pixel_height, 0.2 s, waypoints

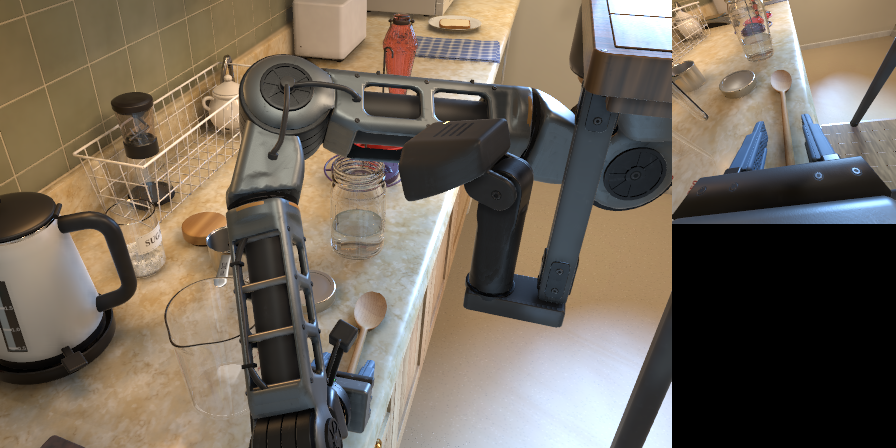R 9 585 539, 22 46 86, 97 -1 -25, 49. Camera 621, 0 55 83, 100 1 0

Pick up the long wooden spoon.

R347376026500501500481
